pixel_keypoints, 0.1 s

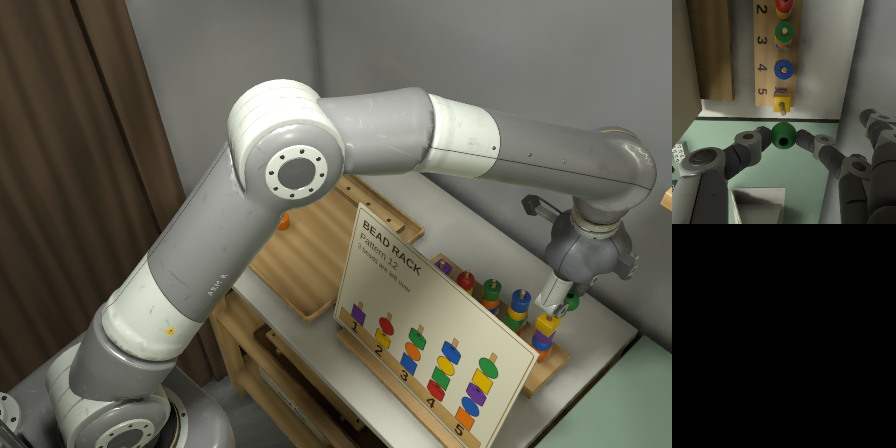R 345 105 1051, 8 61 79, 75 -56 35, 25, tips 0 -25 176, 30 95 177, 0 23 178, -30 95 176. Base. Camera 1116, -5 -64 -77

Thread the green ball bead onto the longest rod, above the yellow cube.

R742531505721611507734593503t500510497i500500500m500485495r500500500 B500500500
